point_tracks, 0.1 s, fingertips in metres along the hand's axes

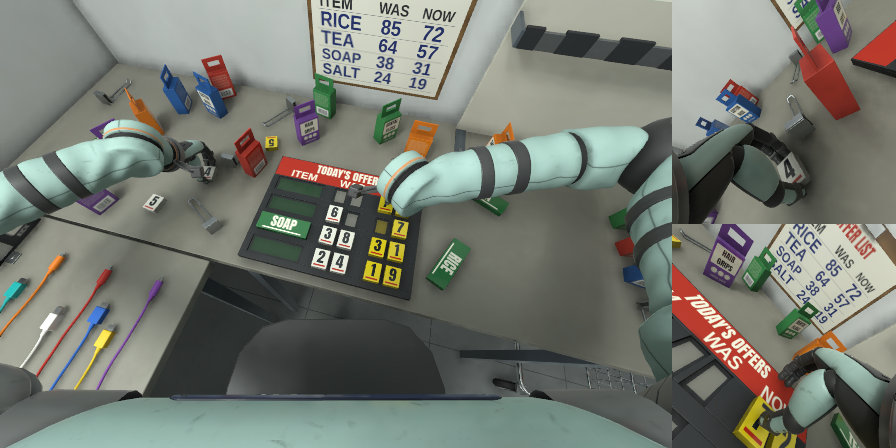R 119 -76 556, 1 39 92, 26 -89 38, 43, tips 12 11 104, 18 67 105, 4 67 105. L -306 -125 607, -1 45 89, -4 89 -45, 33, tips 12 -16 104, 18 -61 105, 3 -61 105. Base. Head 0 54. Camera 501, 0 -45 -89
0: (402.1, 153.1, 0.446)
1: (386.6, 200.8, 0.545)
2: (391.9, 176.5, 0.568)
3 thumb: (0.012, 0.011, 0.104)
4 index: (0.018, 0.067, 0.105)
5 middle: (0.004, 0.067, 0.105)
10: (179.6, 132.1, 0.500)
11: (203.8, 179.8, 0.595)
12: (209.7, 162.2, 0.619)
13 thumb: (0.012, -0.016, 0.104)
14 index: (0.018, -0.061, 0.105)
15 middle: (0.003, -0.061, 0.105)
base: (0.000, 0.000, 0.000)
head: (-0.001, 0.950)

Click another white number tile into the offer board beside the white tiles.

0: (400.6, 158.1, 0.456)
1: (385.7, 204.0, 0.555)
2: (391.0, 180.0, 0.579)
3 thumb: (0.013, 0.011, 0.105)
4 index: (0.017, 0.067, 0.105)
10: (179.5, 132.5, 0.500)
11: (204.6, 177.6, 0.598)
12: (208.8, 164.8, 0.615)
13 thumb: (0.014, -0.038, 0.099)
14 index: (0.017, -0.048, 0.102)
15 middle: (0.003, -0.054, 0.103)
